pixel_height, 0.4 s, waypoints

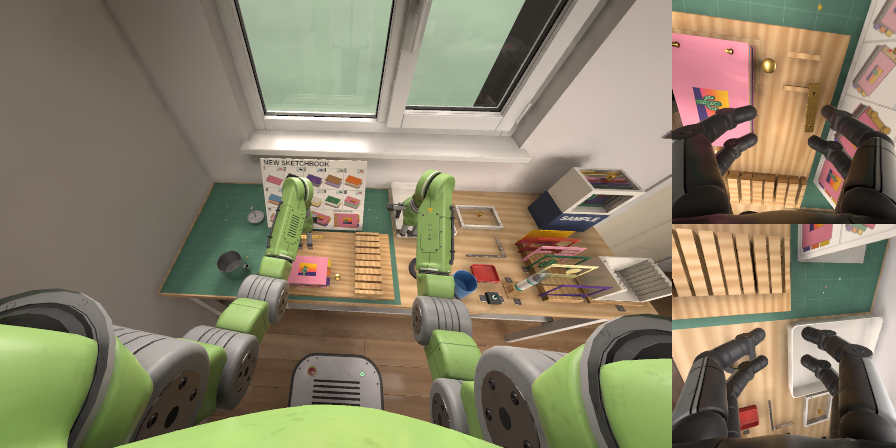R 238 646 458, -3 97 26, 5 -25 97, 39, tips 19 -28 147, 18 28 147, -18 28 147, -18 -28 147. L -114 734 455, 0 100 -1, -4 1 100, 69, tips 18 49 146, 18 -37 138, -18 -39 141, -18 37 138. Base. Head 2 55. Camera 834, 0 82 58, 100 0 0

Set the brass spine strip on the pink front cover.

R402223188t500500500i500500500m500499500r500501500 L309226104501496500470t500482485i500513492m500517490r500487492 B500500500
